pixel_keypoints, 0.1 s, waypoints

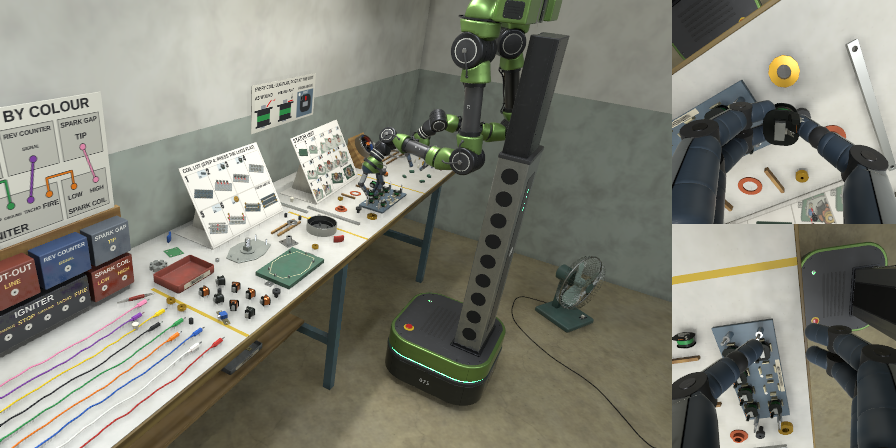R 370 -268 2320, -5 89 45, 84 29 -47, 37, tips 0 -28 145, 12 27 146, -12 27 146. L 143 -133 2111, -6 90 43, -90 14 -41, 15, tips 0 16 144, 12 -16 146, -12 -16 146. Base. Camera 914, 9 -89 -45

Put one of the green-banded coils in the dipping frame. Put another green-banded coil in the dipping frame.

R583374501574409500585414500t500500500i500500500m500500500 L545406533540446536545446529t500491496i500507498m500508497 B500499500
